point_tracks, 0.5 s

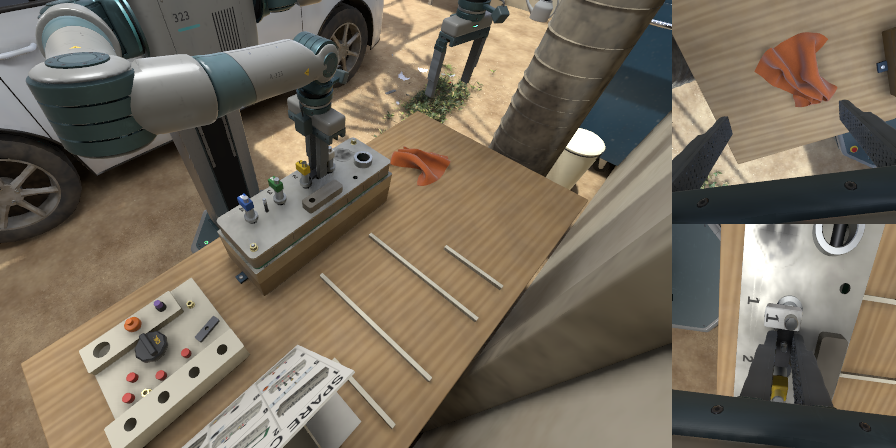R -44 -133 756, -2 61 79, 70 57 -43, 17. L 309 -383 860, -1 61 79, -83 43 -35, 128. Base. Camera 1482, 1 -61 -79
0: (315.3, 125.0, 0.662)
1: (311.7, 163.9, 0.764)
2: (322.2, 171.7, 0.748)
10: (462.2, 36.0, 0.765)
11: (428.0, 91.0, 0.835)
12: (466.0, 76.1, 0.886)
base: (0.000, 0.000, 0.000)

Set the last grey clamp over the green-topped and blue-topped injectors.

0: (315.0, 118.8, 0.649)
1: (309.9, 158.1, 0.754)
2: (323.6, 168.2, 0.733)
10: (462.2, 35.9, 0.765)
11: (428.0, 91.0, 0.835)
12: (466.0, 76.1, 0.886)
